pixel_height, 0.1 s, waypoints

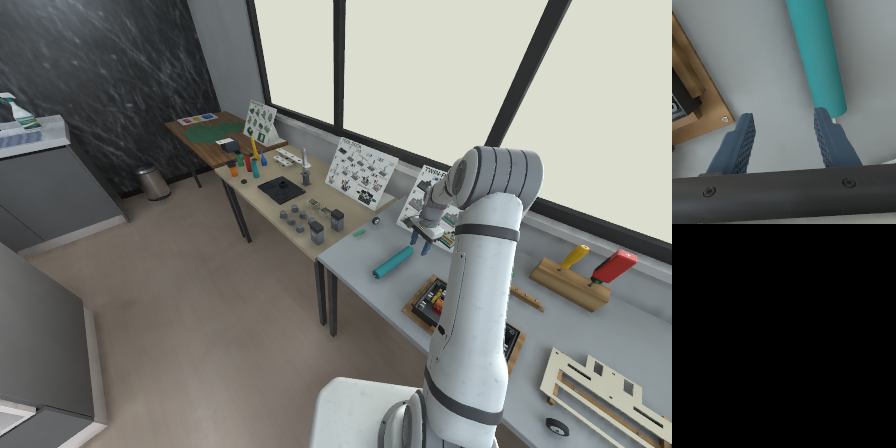R 314 628 580, -3 100 -3, -43 1 90, 50. Base. Camera 735, 0 66 75, 100 0 0

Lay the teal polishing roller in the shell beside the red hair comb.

R411239106503478499500 B499500500
